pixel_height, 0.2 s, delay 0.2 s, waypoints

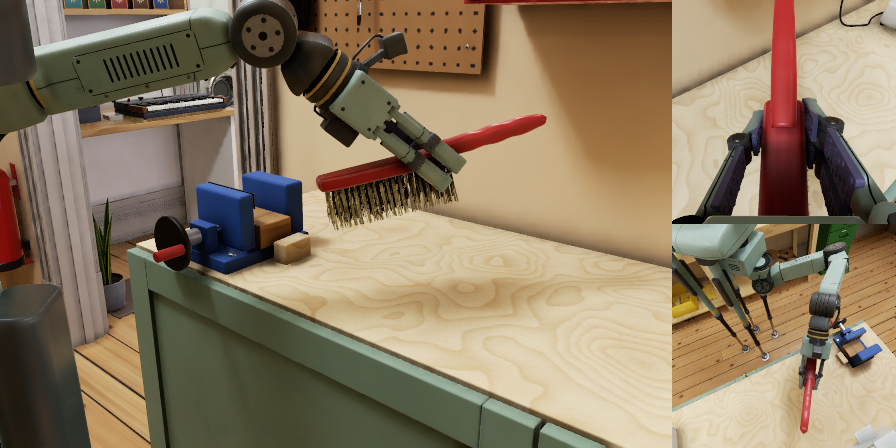R 115 163 704, 77 62 15, 20 0 -98, 35. Camera 325, 0 32 95, 100 1 0

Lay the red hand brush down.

R444179142499481506490
